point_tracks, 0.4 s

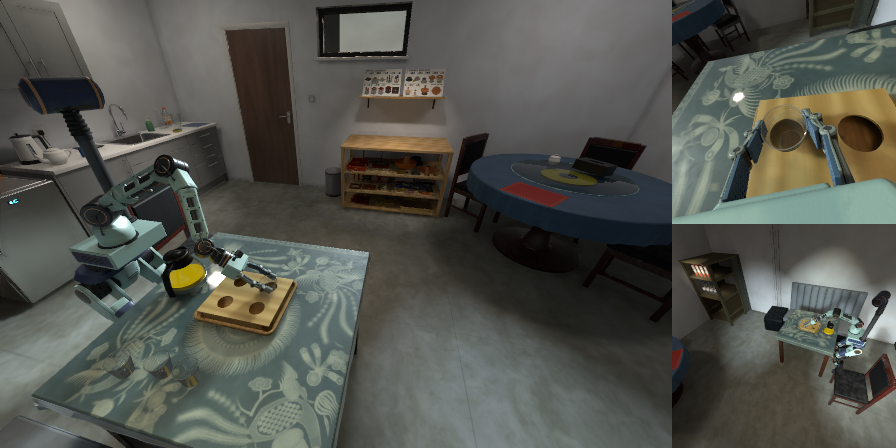R -274 239 1040, 80 52 30, -2 52 -85, 64. Base. Camera 1579, -1 -85 -52
0: (241.6, 267.6, 1.004)
1: (270.6, 274.3, 1.075)
2: (265.6, 288.9, 1.004)
base: (0.000, 0.000, 0.000)

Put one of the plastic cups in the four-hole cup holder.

0: (241.6, 267.5, 1.004)
1: (271.3, 272.4, 1.085)
2: (264.8, 291.1, 0.994)
